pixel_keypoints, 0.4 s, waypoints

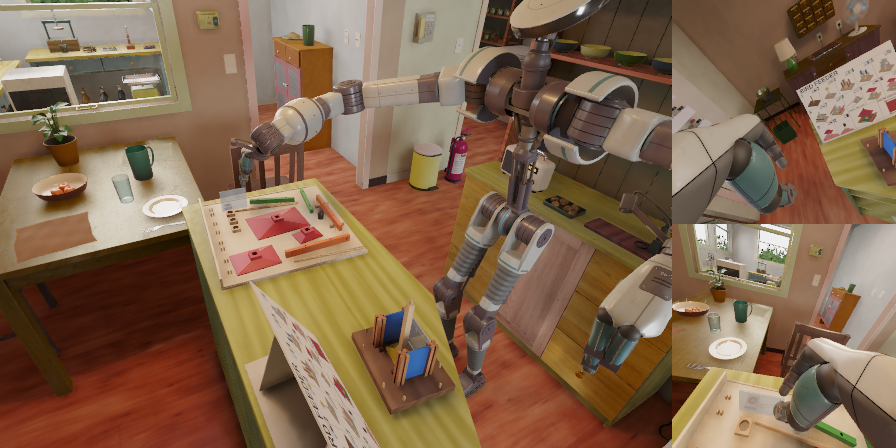R -343 -166 1424, -35 80 49, -24 -58 78, 2, tips 22 42 153, 24 74 155, 9 54 93. L 394 194 574, -3 83 56, 77 -34 54, 15, tips 21 -33 153, 23 -83 155, 8 -54 93. Base. Camera 822, 2 -83 -56

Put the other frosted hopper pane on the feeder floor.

R412395523404440520404433526t500500500i500499500m500500500 L799606500765684498758700502t500500500i500501500m500500500 B500500500
